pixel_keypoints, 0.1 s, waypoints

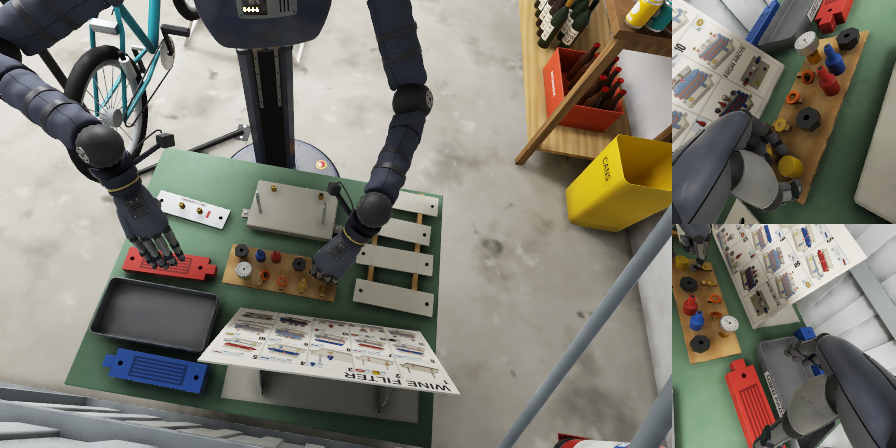R -352 24 849, -8 43 90, 53 78 -33, 96, tips 15 -12 123, 21 106 124, 4 106 125, -13 107 122, -28 104 102. L -24 106 978, -7 43 90, 74 -58 34, 20, tips 15 -22 125, 15 -71 125, 6 -43 74, -10 -40 66, -22 -39 60. Camera 1751, 8 -43 -90

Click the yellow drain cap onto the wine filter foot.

R312474501320484501342549499t500500500i500500500m500500500r500500500l500500500 L492536500494558498484571500t500494500i500504500m500500500r500500500l501500500
